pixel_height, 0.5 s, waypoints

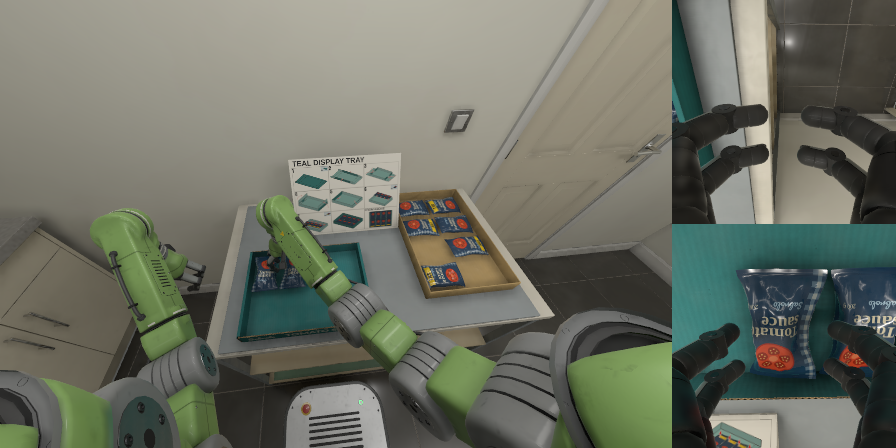R -152 662 388, -1 100 1, -99 0 -12, 73, tips 18 -44 146, 18 45 146, -18 45 146, -18 -45 146. L -429 606 285, 0 100 0, -100 0 -10, 24, tips 19 20 131, 18 -20 131, -18 -20 131, -18 19 130. Base. Camera 741, 0 76 65, 100 0 0

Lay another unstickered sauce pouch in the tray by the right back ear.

R288257115499501499501t500500500i500500500m500500500r500499500 L186284135500500500499t500500500i500500500m500501500r500500501 B500500500
